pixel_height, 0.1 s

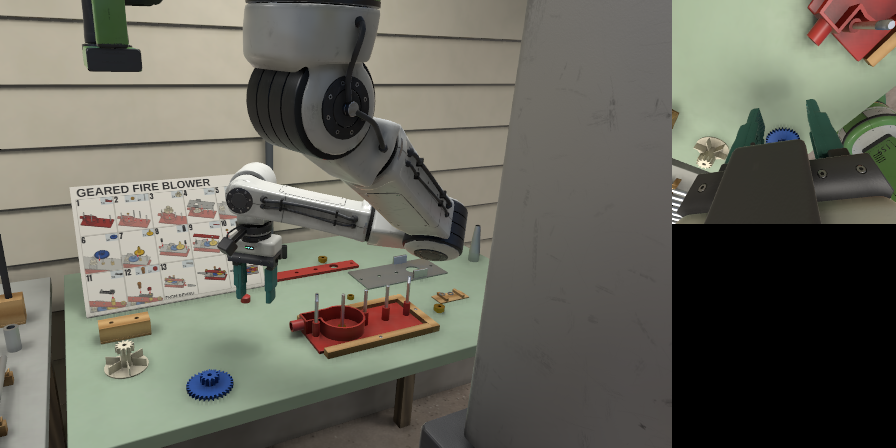R -142 484 938, 0 100 0, 97 0 -25, 52. Base. Camera 609, 1 33 94, 100 -4 0

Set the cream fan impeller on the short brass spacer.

R228299116500502500500 B500500500
